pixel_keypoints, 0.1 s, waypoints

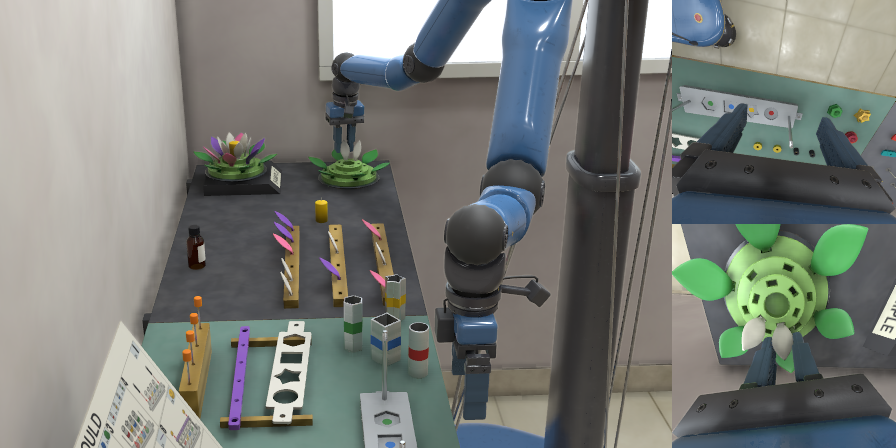R 21 -210 2539, -2 89 45, -96 10 -26, 25. L 176 217 1243, 1 92 40, 2 40 -92, 94. Base. Camera 1729, -1 -92 -40

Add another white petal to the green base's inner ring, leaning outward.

R508322500517382501498385500 L634622500 B500500500
